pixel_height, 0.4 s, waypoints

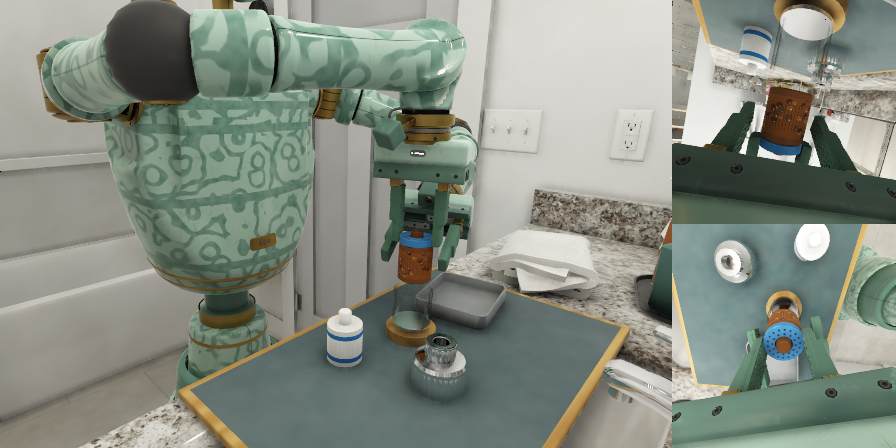R 107 164 521, 0 100 0, -91 0 41, 41. L 106 193 521, -40 37 -84, 91 1 -42, 65. Base. Camera 323, 0 28 96, 100 -1 0

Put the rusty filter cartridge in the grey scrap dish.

R416232160500500500490 L414254131500500500468 B500500500
